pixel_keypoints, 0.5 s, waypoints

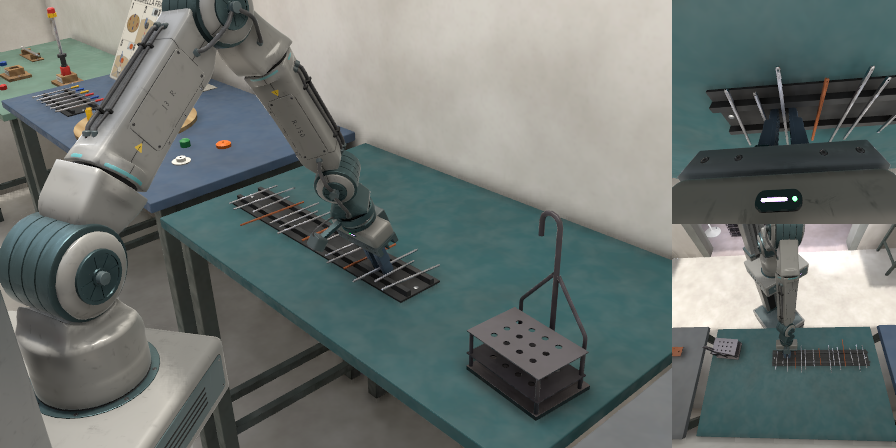R 84 75 1358, 37 68 63, -63 -32 71, 13. Base. Camera 1522, -7 -88 -46

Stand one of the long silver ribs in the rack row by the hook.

R522484496548555500541549493 B500500500
